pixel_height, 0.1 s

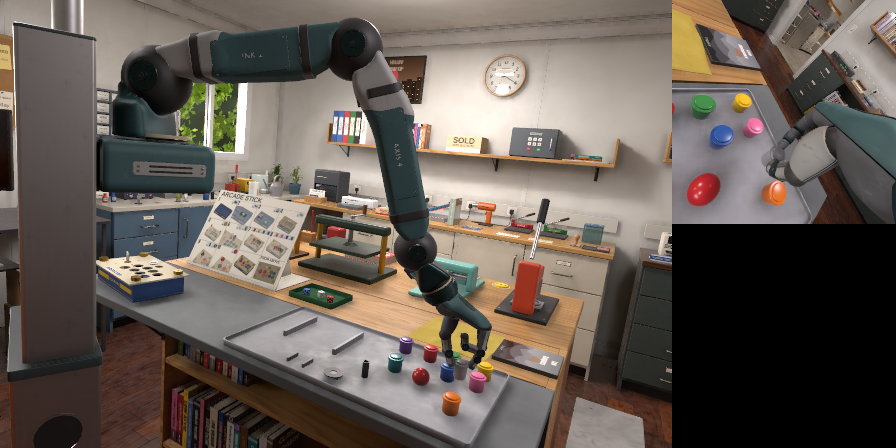R 270 367 776, 0 100 0, 100 0 -6, 11, tips 15 29 124, 15 65 125, 7 44 67. Base. Camera 452, 1 16 99, 100 -9 0

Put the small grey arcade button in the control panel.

R446339115500496500489t501508498i501491498m500500498 B500500500
